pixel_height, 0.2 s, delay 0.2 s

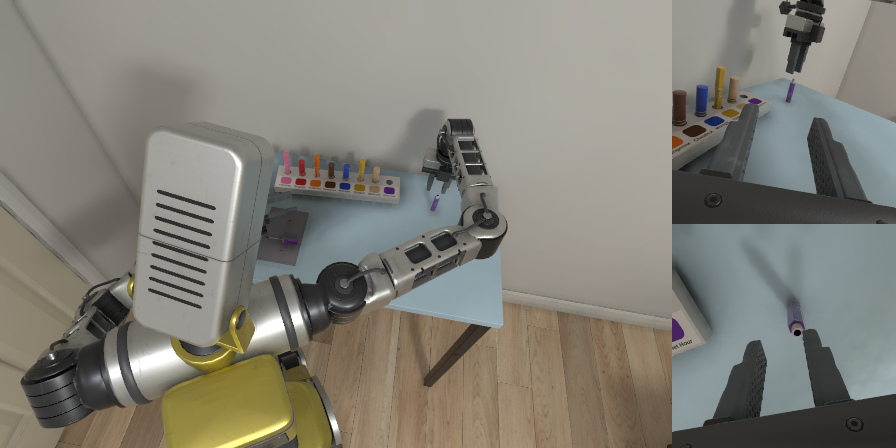R 307 898 717, 0 100 0, 97 0 -24, 30. L -89 849 618, 94 0 34, 34 -1 -94, 40. Base. Camera 999, 3 84 55, 100 -3 0

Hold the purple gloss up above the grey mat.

R440188098500493499500 L289202149 B500500500
